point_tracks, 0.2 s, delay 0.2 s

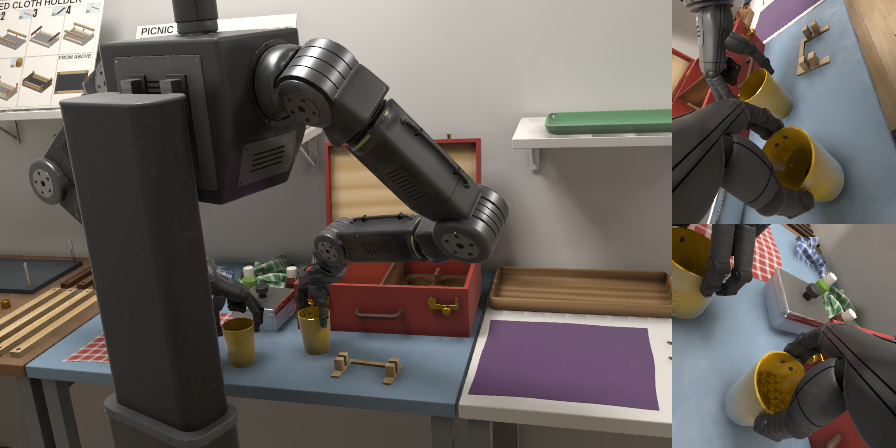R -42 181 1453, 9 95 29, -53 -20 82, 55, tips 13 8 105, 20 76 106, 5 76 105, -8 33 49, -18 33 44. L -190 201 1431, 9 95 29, -98 13 -14, 56, tips 13 -7 104, 20 -76 105, 5 -75 105, -8 -34 49, -18 -34 44. Base. Camera 1468, -8 -95 -29
0: (307.8, 258.2, 1.418)
1: (323.6, 321.9, 1.422)
2: (304.1, 310.1, 1.484)
3: (0.013, 0.008, 0.105)
4: (0.020, 0.076, 0.106)
5: (0.005, 0.076, 0.105)
6: (-0.008, 0.033, 0.049)
7: (-0.018, 0.033, 0.044)
10: (228.1, 269.1, 1.396)
11: (216.4, 330.4, 1.426)
12: (255.6, 324.4, 1.437)
13: (0.013, -0.007, 0.104)
14: (0.020, -0.076, 0.105)
15: (0.005, -0.075, 0.105)
16: (-0.008, -0.034, 0.049)
17: (-0.018, -0.034, 0.044)
base: (0.000, 0.000, 0.000)

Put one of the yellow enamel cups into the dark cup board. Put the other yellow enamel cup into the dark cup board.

0: (306.7, 232.0, 1.403)
1: (320.6, 295.4, 1.413)
2: (305.1, 286.7, 1.463)
3: (0.013, 0.023, 0.104)
4: (0.019, 0.068, 0.106)
5: (0.005, 0.068, 0.104)
6: (-0.009, 0.035, 0.047)
7: (-0.018, 0.035, 0.043)
10: (228.1, 269.0, 1.396)
11: (220.2, 329.7, 1.427)
12: (251.8, 324.9, 1.436)
13: (0.013, -0.023, 0.103)
14: (0.019, -0.068, 0.105)
15: (0.005, -0.068, 0.104)
16: (-0.008, -0.035, 0.047)
17: (-0.018, -0.034, 0.043)
